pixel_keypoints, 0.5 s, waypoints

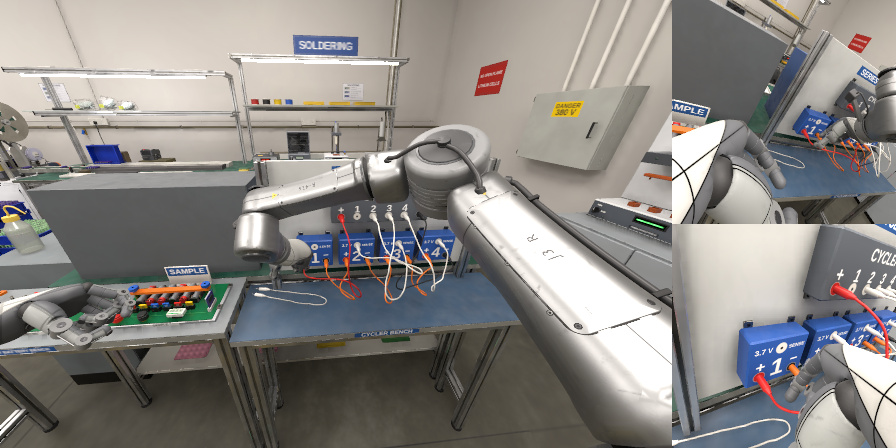R -130 127 627, -25 71 66, 71 -33 62, 38, tips 13 13 128, 16 88 129, 7 47 80, -11 44 71. L -367 168 379, 88 44 17, 0 36 -93, 11, tips 17 -31 122, 18 -70 123, 7 -47 80, -11 -43 71. Base. Camera 1340, 0 -90 -44

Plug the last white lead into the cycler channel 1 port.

R426571697413615653423598653t500500500i500499500m500500499r500500499 L206605500276655506291638494t500500500i500500500m500500500r500500500 B500500500
